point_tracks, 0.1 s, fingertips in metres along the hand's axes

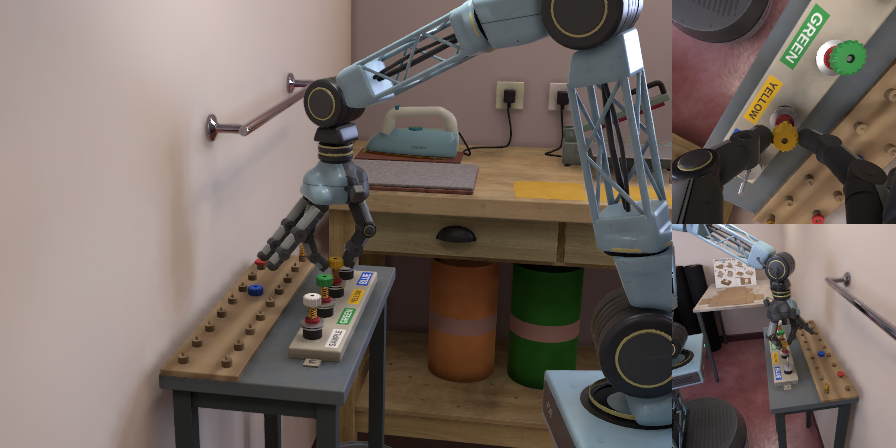R -1 58 1646, 0 96 28, -94 10 -34, 25, tips 0 -24 177, 30 124 157, 0 24 179, -30 122 160. Camera 607, 0 -96 -28
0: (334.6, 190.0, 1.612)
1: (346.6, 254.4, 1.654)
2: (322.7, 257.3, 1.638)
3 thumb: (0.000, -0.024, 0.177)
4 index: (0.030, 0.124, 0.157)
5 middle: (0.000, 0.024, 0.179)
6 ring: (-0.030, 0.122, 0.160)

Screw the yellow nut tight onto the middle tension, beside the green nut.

0: (334.3, 190.3, 1.612)
1: (341.5, 255.2, 1.650)
2: (327.3, 256.9, 1.641)
3 thumb: (0.000, -0.003, 0.167)
4 index: (0.030, 0.119, 0.161)
5 middle: (0.000, -0.012, 0.162)
6 ring: (-0.030, 0.119, 0.162)
